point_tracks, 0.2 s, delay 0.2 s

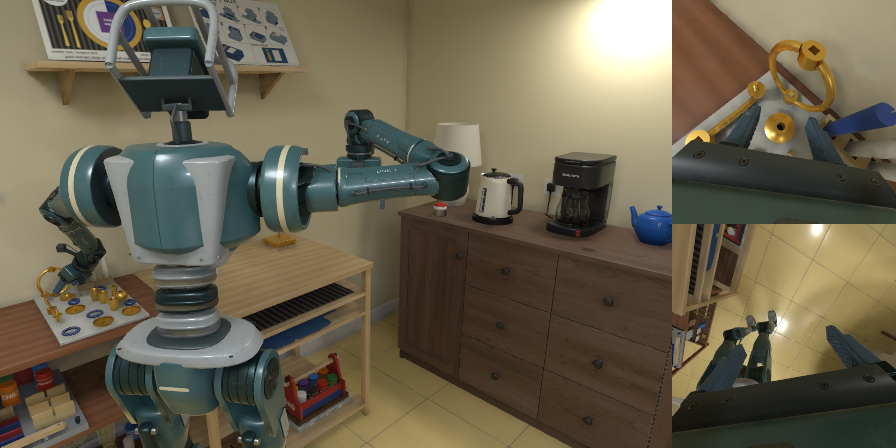R 61 -54 1185, 1 96 29, 99 3 -14, 110. L -940 216 1572, -67 64 38, 26 -29 92, 62. Base. Camera 696, -2 -96 -28
0: (358.3, 156.8, 1.150)
1: (333.6, 202.0, 1.193)
2: (383.1, 203.1, 1.176)
10: (80.4, 264.3, 1.526)
11: (74.0, 280.3, 1.610)
12: (54.9, 290.0, 1.534)
base: (0.000, 0.000, 0.000)

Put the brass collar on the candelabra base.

0: (358.3, 156.8, 1.150)
1: (333.7, 202.1, 1.193)
2: (383.2, 203.2, 1.176)
10: (81.1, 268.9, 1.532)
11: (74.6, 284.6, 1.615)
12: (55.6, 294.5, 1.539)
